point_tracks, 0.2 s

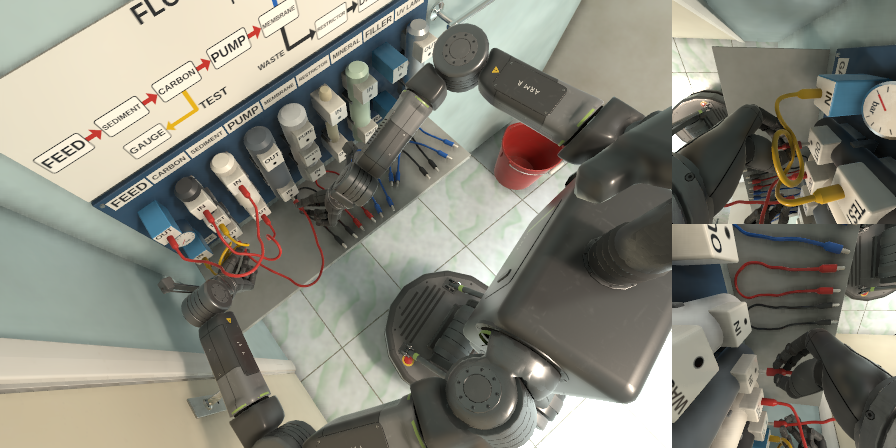R -84 -45 927, -89 10 45, 46 30 84, 5, tips 14 34 124, 25 53 125, 5 56 126, -10 43 56, -22 42 51. L -232 67 898, 19 -75 63, 8 -62 -78, 6, tips 14 -37 124, 24 -58 126, 6 -58 126, -10 -43 56, -22 -42 51. Base. Camera 972, -11 -36 -92
0: (344.6, 199.4, 0.873)
1: (299.7, 203.8, 0.917)
2: (304.8, 207.0, 0.937)
3: (0.014, 0.034, 0.124)
4: (0.025, 0.053, 0.125)
5: (0.005, 0.056, 0.126)
6: (-0.010, 0.043, 0.056)
7: (-0.022, 0.042, 0.051)
10: (222.3, 292.5, 0.823)
11: (240.6, 247.1, 0.888)
12: (241.8, 253.0, 0.908)
13: (0.014, -0.037, 0.124)
14: (0.024, -0.058, 0.126)
15: (0.006, -0.058, 0.126)
16: (-0.010, -0.043, 0.056)
17: (-0.022, -0.042, 0.051)
base: (0.000, 0.000, 0.000)

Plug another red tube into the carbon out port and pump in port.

0: (342.5, 196.8, 0.877)
1: (298.4, 201.6, 0.922)
2: (302.6, 204.3, 0.939)
3: (0.017, 0.055, 0.116)
4: (0.022, 0.043, 0.121)
5: (0.005, 0.045, 0.120)
6: (-0.010, 0.042, 0.056)
7: (-0.021, 0.041, 0.051)
10: (220.6, 289.7, 0.826)
11: (239.1, 245.4, 0.894)
12: (240.0, 250.0, 0.909)
13: (0.017, -0.057, 0.116)
14: (0.022, -0.047, 0.122)
15: (0.005, -0.047, 0.120)
17: (-0.021, -0.041, 0.051)
base: (0.000, 0.000, -0.001)
